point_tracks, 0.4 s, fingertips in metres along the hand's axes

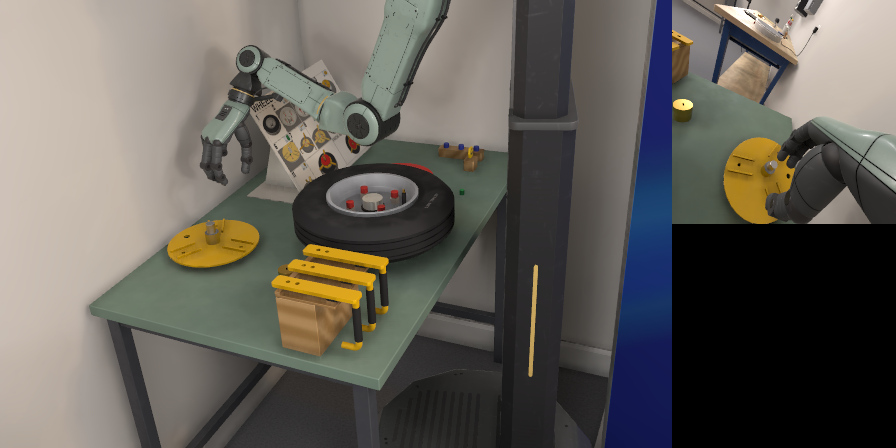R -246 -124 1813, 10 88 47, -73 38 -56, 50, tips 19 21 149, 31 91 150, 8 91 150, -13 48 80. Base. Camera 1647, -8 -88 -47
0: (223.5, 123.9, 1.756)
1: (243.6, 166.1, 1.832)
2: (219.7, 176.3, 1.793)
3 thumb: (0.019, 0.021, 0.149)
4 index: (0.031, 0.091, 0.150)
5 middle: (0.008, 0.091, 0.150)
6 ring: (-0.013, 0.048, 0.080)
base: (0.000, 0.000, 0.000)

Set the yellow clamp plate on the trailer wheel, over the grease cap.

0: (199.7, 151.3, 1.758)
1: (219.1, 192.0, 1.837)
2: (196.8, 203.4, 1.792)
3 thumb: (0.020, 0.021, 0.148)
